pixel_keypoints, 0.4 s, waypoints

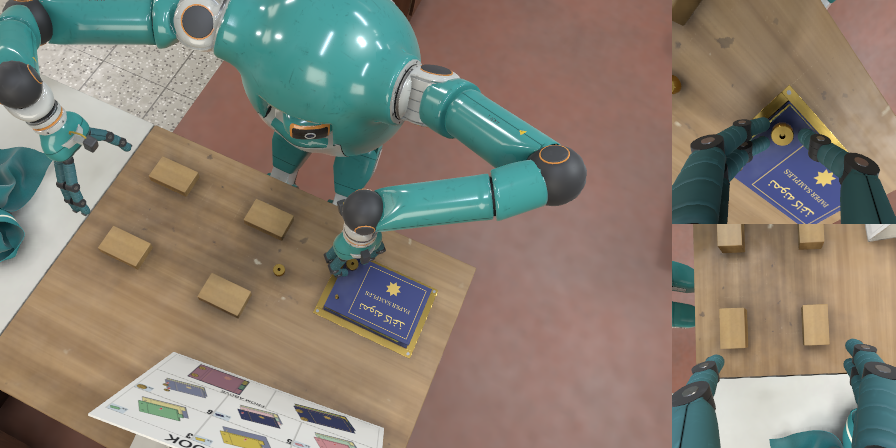R -437 -91 1089, 25 53 81, -42 81 -40, 126, tips 0 -75 145, 12 74 147, -12 74 147. L 35 77 1156, -5 41 91, 94 -28 18, 30, tips 0 24 146, 12 -23 147, -12 -23 147. Base. Camera 1127, 5 -41 -91

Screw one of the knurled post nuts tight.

Rt500500500i500500500m500500500 L520520500524540505508571495t500500500i500500500m500500500 B500500500
